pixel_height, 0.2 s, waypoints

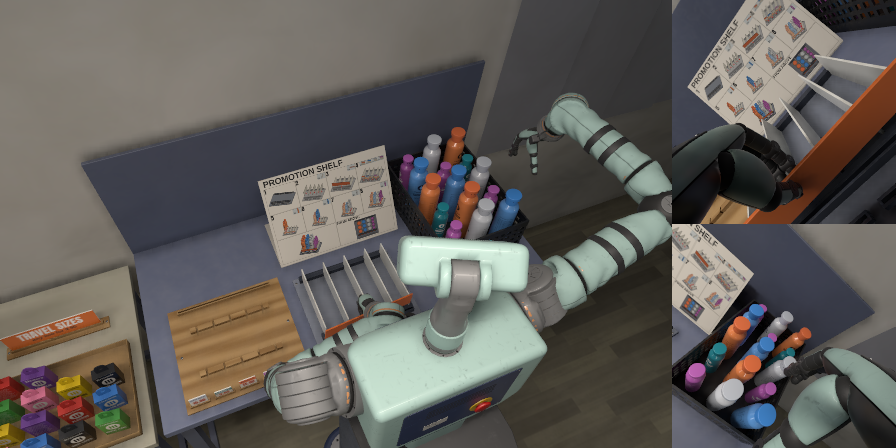R 476 912 914, 2 97 -25, -28 24 93, 81, tips 13 -10 103, 18 89 104, 3 90 105. L 71 1245 650, -9 100 4, 41 7 -91, 0, tips 12 -33 104, 20 -46 105, 5 -45 105. Base. Camera 1348, -1 79 62, 100 1 0

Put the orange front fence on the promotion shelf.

R522161436t500500500 L364315097500500500500t500492497i498504499m500504498 B500500500
